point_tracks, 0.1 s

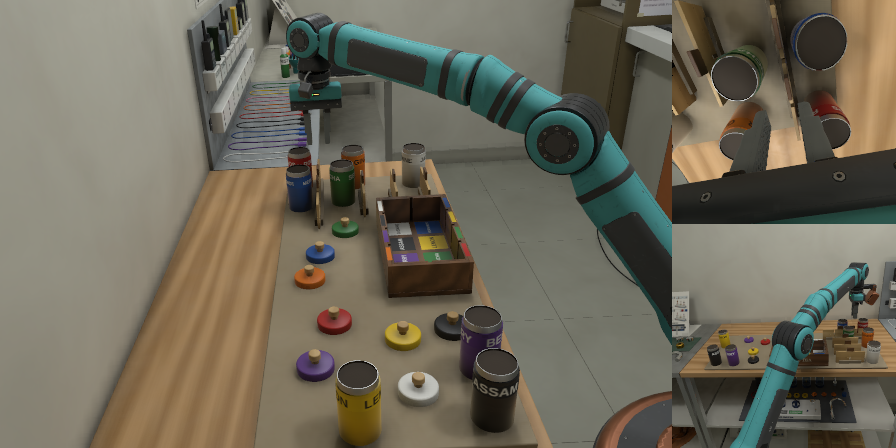R -39 -193 1354, 5 88 46, -100 6 -1, 28. Camera 1466, -5 -88 -47
0: (313.9, 84.4, 1.298)
1: (328.2, 136.5, 1.354)
2: (306.7, 137.8, 1.353)

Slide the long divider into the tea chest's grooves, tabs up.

0: (312.6, 98.3, 1.313)
1: (326.9, 149.3, 1.369)
2: (305.6, 150.5, 1.369)
